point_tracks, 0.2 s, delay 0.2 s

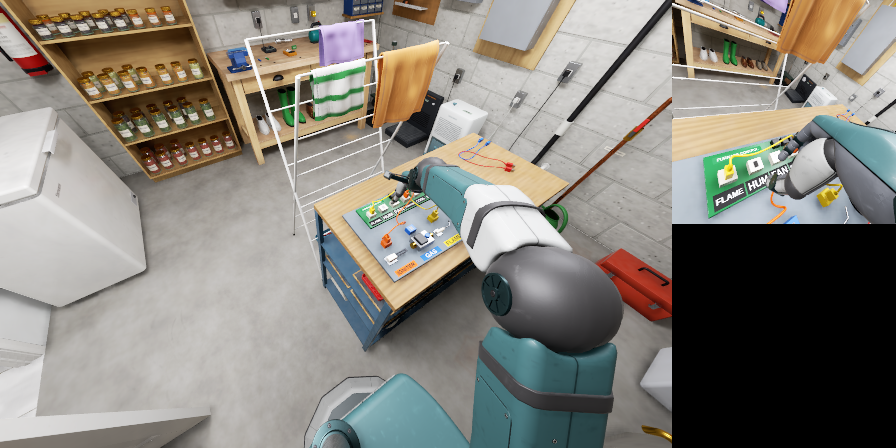R 200 -92 758, -24 55 80, 37 -71 60, 14, tips 15 27 125, 15 67 126, 6 44 74. Base. Head 58 52. Camera 684, 0 -62 -79
0: (412.7, 169.6, 0.662)
1: (393.1, 198.9, 0.748)
2: (395.3, 192.6, 0.768)
3: (0.015, 0.027, 0.125)
4: (0.015, 0.067, 0.126)
5: (0.006, 0.044, 0.074)
base: (0.000, 0.000, 0.000)
head: (1.013, 0.908)

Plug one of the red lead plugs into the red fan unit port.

3: (0.016, 0.027, 0.125)
4: (0.015, 0.068, 0.126)
5: (0.006, 0.043, 0.074)
base: (0.128, 0.000, -0.001)
head: (1.010, 0.907)
